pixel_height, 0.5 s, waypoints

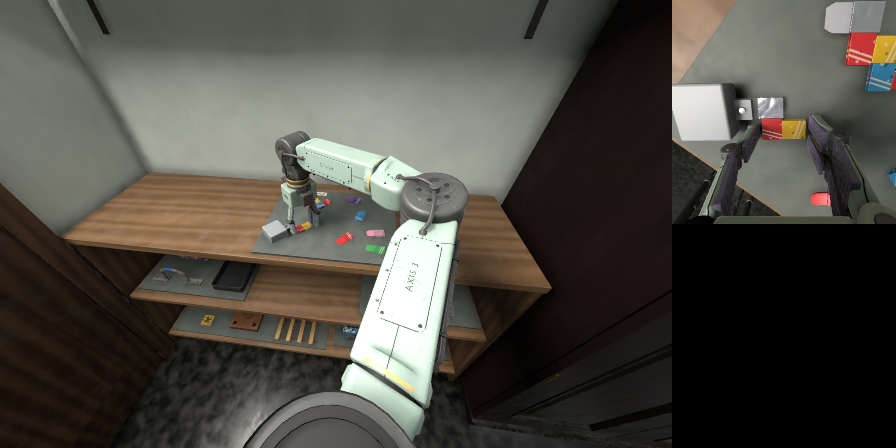R -101 498 559, 0 100 0, 79 0 61, 61. Camera 526, 0 67 75, 100 0 0

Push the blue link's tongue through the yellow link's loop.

R307217049500510500500
